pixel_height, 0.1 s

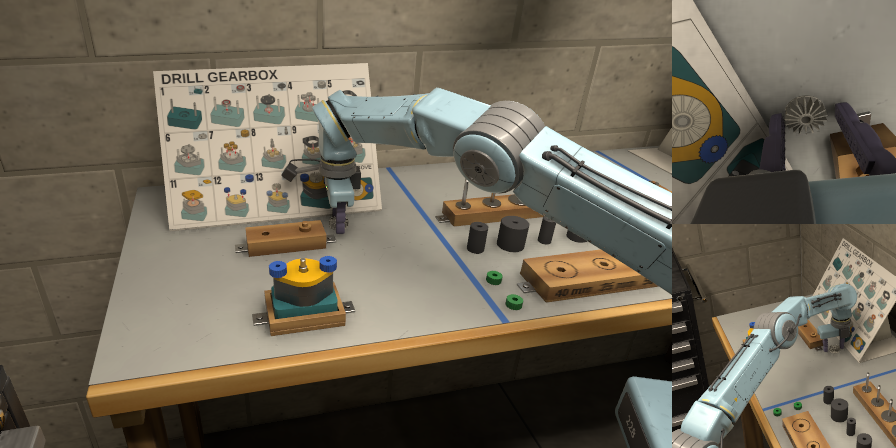R 8 490 888, 0 100 0, 12 0 -99, 48. Base. Camera 506, 1 50 87, 100 -1 0

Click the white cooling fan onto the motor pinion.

R336213016 B500500500
